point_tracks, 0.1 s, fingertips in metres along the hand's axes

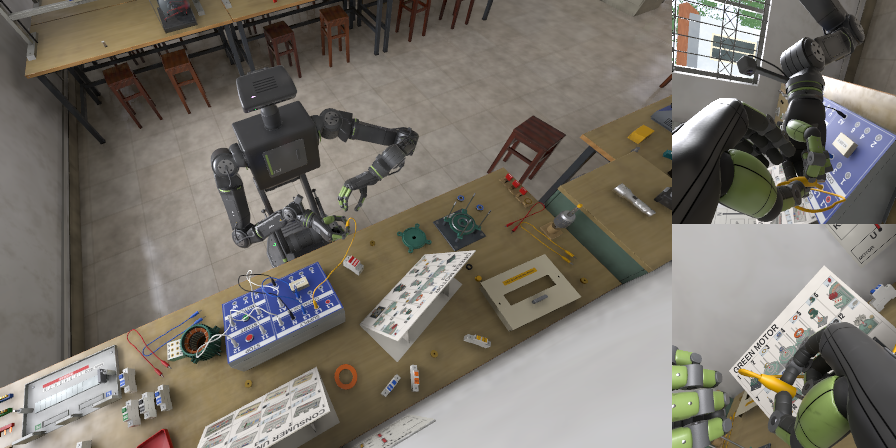R 52 6 1088, 98 -15 11, 18 84 -51, 0, tips 17 36 106, 19 56 107, 6 45 63, -10 43 56, -22 42 50. L 53 -60 1072, -16 92 36, 98 12 13, 25, tips 15 -27 124, 21 -67 125, 4 -67 125, -13 -68 122, -27 -69 109. Base. Camera 2018, -4 -51 -86
0: (316.2, 229.8, 1.075)
1: (348.9, 222.4, 1.094)
2: (350.0, 227.1, 1.083)
3 thumb: (0.017, 0.036, 0.106)
4 index: (0.019, 0.056, 0.107)
5 middle: (0.006, 0.045, 0.063)
6 ring: (-0.010, 0.043, 0.056)
7 little: (-0.022, 0.042, 0.050)
10: (356.4, 172.6, 1.029)
11: (356.3, 206.8, 1.075)
12: (343.8, 205.1, 1.069)
13 thumb: (0.015, -0.027, 0.124)
14 index: (0.021, -0.067, 0.125)
15 middle: (0.004, -0.067, 0.125)
16 ring: (-0.013, -0.068, 0.122)
17 little: (-0.027, -0.069, 0.109)
base: (0.000, 0.000, 0.000)

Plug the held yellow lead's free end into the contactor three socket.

0: (316.0, 230.2, 1.074)
1: (348.6, 222.8, 1.093)
2: (349.8, 227.6, 1.083)
3 thumb: (0.019, 0.046, 0.101)
4 index: (0.021, 0.047, 0.102)
6 ring: (-0.010, 0.042, 0.056)
7 little: (-0.021, 0.041, 0.051)
10: (356.3, 172.8, 1.029)
11: (356.1, 207.0, 1.075)
12: (343.7, 205.3, 1.069)
13 thumb: (0.015, -0.026, 0.125)
16 ring: (-0.013, -0.067, 0.122)
17 little: (-0.027, -0.070, 0.109)
